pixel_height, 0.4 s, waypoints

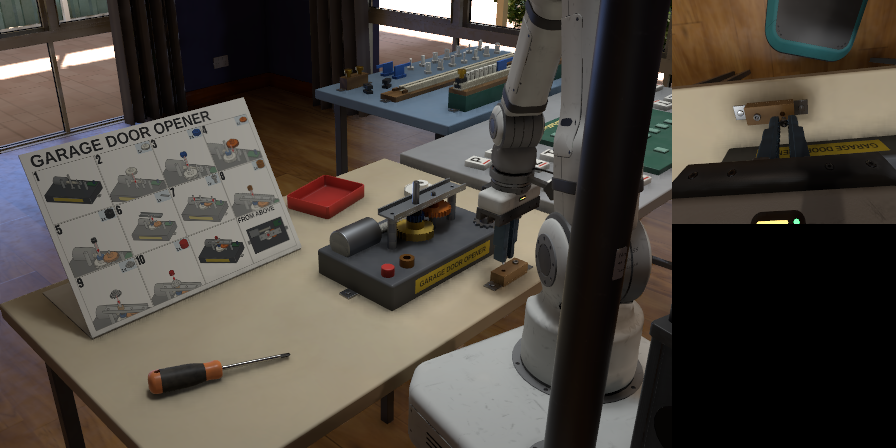R 267 589 1082, -1 100 0, -74 -1 -68, 10. Base. Camera 645, -1 44 90, 100 3 0

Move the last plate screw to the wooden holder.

R503253053501500499497
